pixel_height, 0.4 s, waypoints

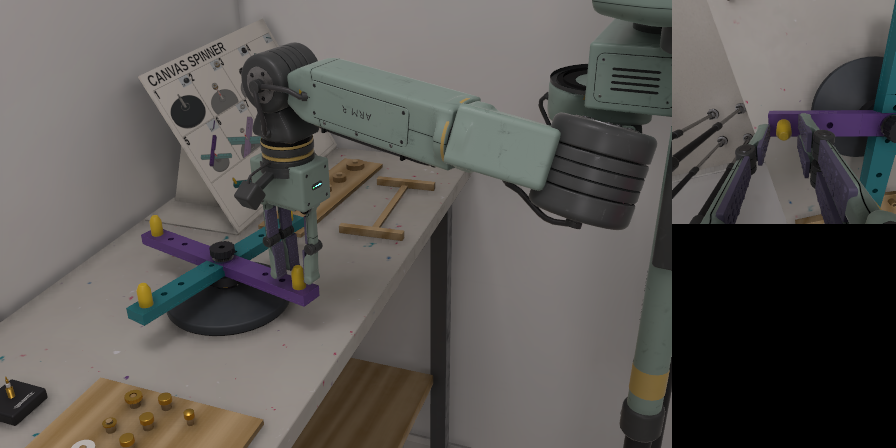R -76 492 863, 0 100 0, -79 0 62, 32. Camera 595, -2 45 89, 100 5 0

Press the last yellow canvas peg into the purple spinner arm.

R311207181500500500547
